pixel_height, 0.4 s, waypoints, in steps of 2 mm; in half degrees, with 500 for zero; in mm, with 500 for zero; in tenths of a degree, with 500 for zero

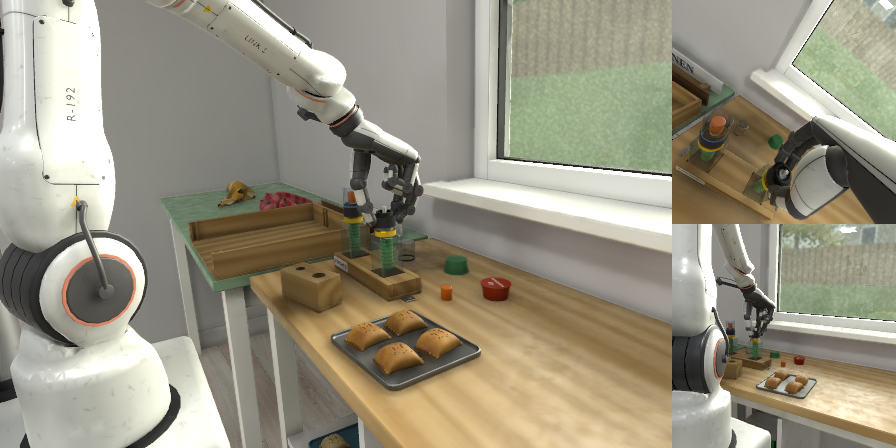R 82 216 896, 0 100 1, 91 0 41, 34, tips 22 37 177, 34 93 178, 9 93 178, -14 61 79, -31 59 72. Base. Camera 1192, -2 25 97, 100 7 0

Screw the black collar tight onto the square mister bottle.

R384213488500573500485t504521495i498489497m500491496r500500500l501500500 B500500500
